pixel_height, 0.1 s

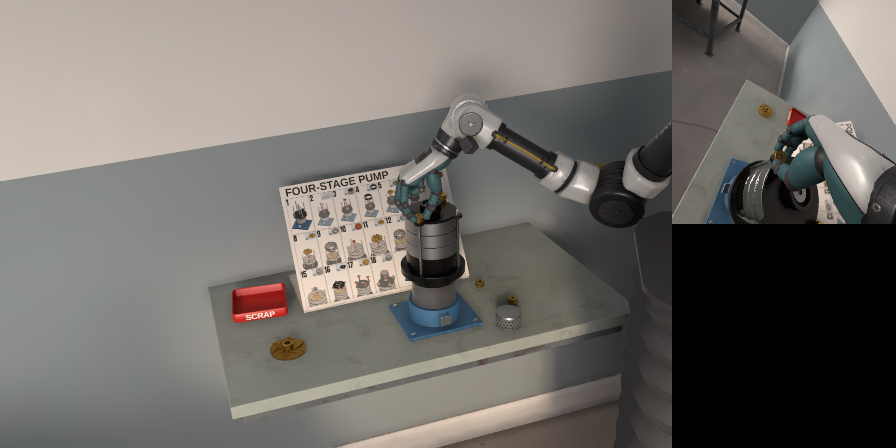R 118 599 1289, 0 100 1, -100 0 -2, 10, tips 19 36 122, 25 61 124, 6 61 123, -10 42 56, -22 41 51. Base. Camera 880, -4 43 90, 100 9 0

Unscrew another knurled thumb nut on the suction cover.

R419214279500442500490t501535481i495482492m500486493r500502499l500501500 B500500500
